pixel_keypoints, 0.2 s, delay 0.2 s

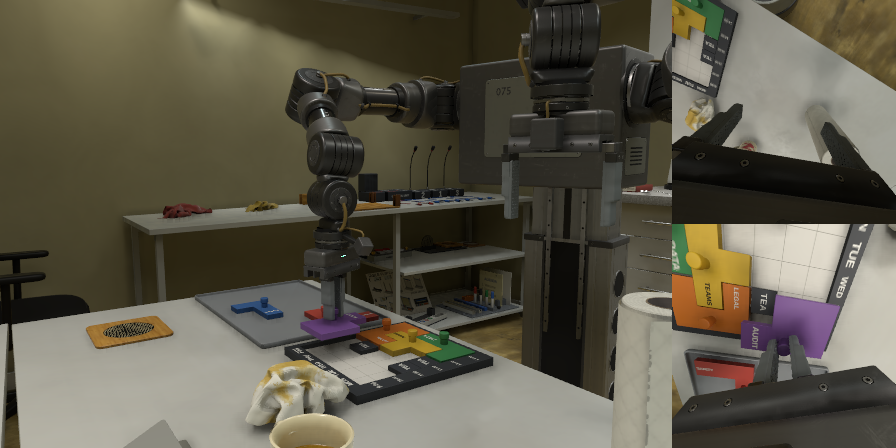R -5 161 1030, 1 99 13, -60 11 -79, 16. L 272 -14 688, 2 99 13, 70 8 -71, 110. Camera 1122, -2 -99 -13

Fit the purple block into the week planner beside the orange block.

R496537500500631494494635506 L722334500773487501670476500
